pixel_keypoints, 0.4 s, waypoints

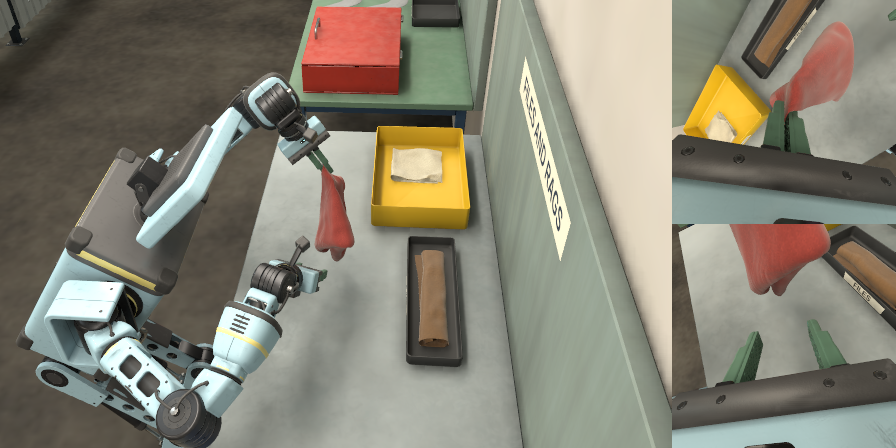R -59 110 1554, 34 -5 94, 92 23 -32, 54. L -23 -130 1586, 54 66 52, -79 61 5, 3. Base. Camera 1276, -3 -76 -65

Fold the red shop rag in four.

R455576492463558492488568494 L461364498488422496491415499 B500500500
